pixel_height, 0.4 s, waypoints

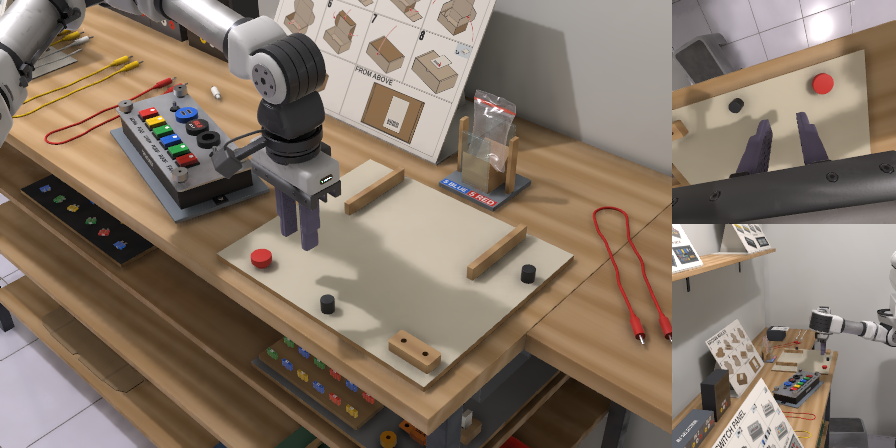R -71 652 857, -1 100 1, -67 -1 74, 29. Base. Camera 736, -2 60 80, 100 4 0

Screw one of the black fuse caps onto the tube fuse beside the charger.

R325271068500453500500 B500500500
